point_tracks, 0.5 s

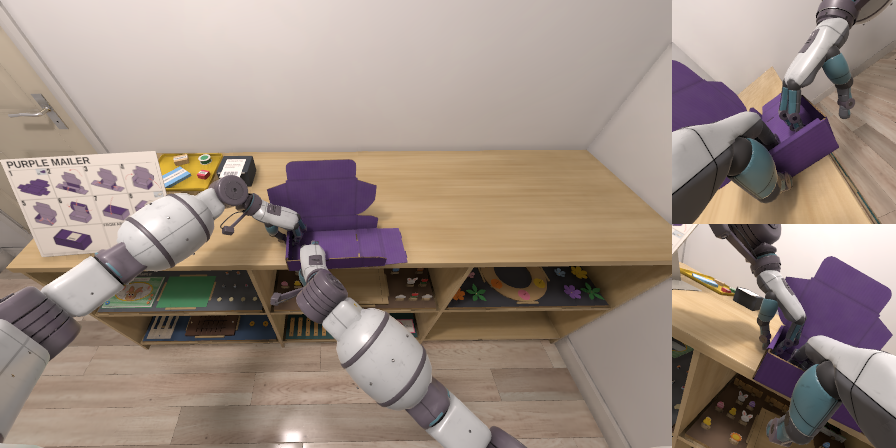R -80 141 812, -12 43 89, -3 -90 43, 72, tips 22 12 153, 30 104 154, 6 105 154. L -146 52 873, 11 60 80, -99 12 4, 4, tips 20 -45 152, 30 -68 153, 6 -69 153. Base. Head 0 48. Camera 712, 0 -67 -75
0: (309.7, 257.4, 0.705)
1: (308.0, 285.4, 0.793)
2: (308.4, 255.5, 0.832)
3: (0.022, 0.012, 0.153)
4: (0.030, 0.104, 0.154)
5: (0.006, 0.105, 0.154)
10: (279.8, 216.3, 0.778)
11: (286.2, 239.6, 0.874)
12: (293.4, 238.8, 0.873)
13: (0.020, -0.045, 0.152)
14: (0.030, -0.068, 0.153)
15: (0.006, -0.069, 0.153)
base: (0.000, 0.000, 0.000)
head: (0.004, 0.843)

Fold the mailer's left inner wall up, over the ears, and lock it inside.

0: (310.7, 259.0, 0.723)
1: (308.3, 288.8, 0.804)
2: (308.6, 259.2, 0.849)
3: (0.021, 0.012, 0.153)
4: (0.030, 0.104, 0.155)
5: (0.007, 0.108, 0.157)
10: (280.1, 214.9, 0.777)
11: (287.1, 238.4, 0.873)
12: (293.2, 237.7, 0.872)
13: (0.025, -0.075, 0.140)
14: (0.029, -0.052, 0.147)
15: (0.006, -0.061, 0.150)
